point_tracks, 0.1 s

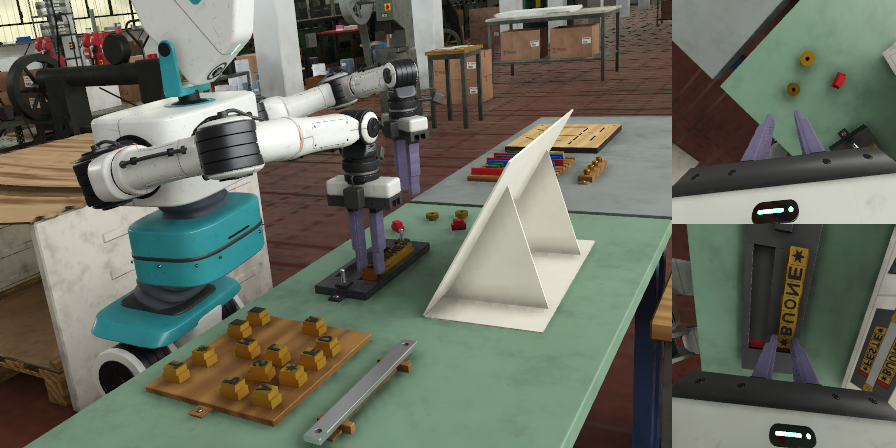R 64 77 1321, 11 95 29, 85 7 -53, 24. L 168 -86 1646, 10 95 30, 43 23 -87, 38. Camera 496, -10 -95 -30
0: (363.7, 202.3, 1.286)
1: (359.5, 263.3, 1.333)
2: (380.3, 265.7, 1.309)
10: (404.0, 134.6, 1.610)
11: (414.3, 188.3, 1.621)
12: (401.4, 183.6, 1.671)

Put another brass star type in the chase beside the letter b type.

0: (363.7, 202.9, 1.286)
1: (356.0, 263.4, 1.337)
2: (384.0, 266.6, 1.306)
10: (404.0, 134.6, 1.610)
11: (414.4, 188.3, 1.621)
12: (401.4, 183.6, 1.671)
